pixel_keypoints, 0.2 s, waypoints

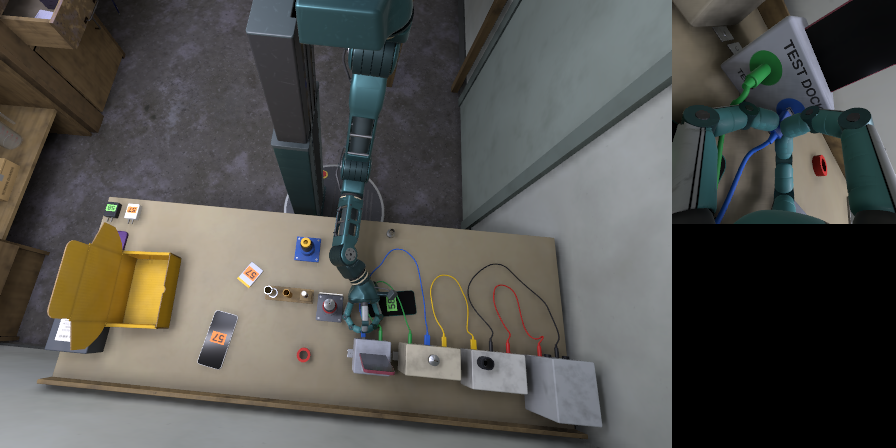R 81 323 981, 0 100 -7, -86 -4 -51, 7, tips 0 -15 137, 5 3 133, -13 8 137. Base. Camera 1072, 1 -30 -95

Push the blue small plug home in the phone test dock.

R526600493529661496524663501t500507496i498499499m510494494 B500500500
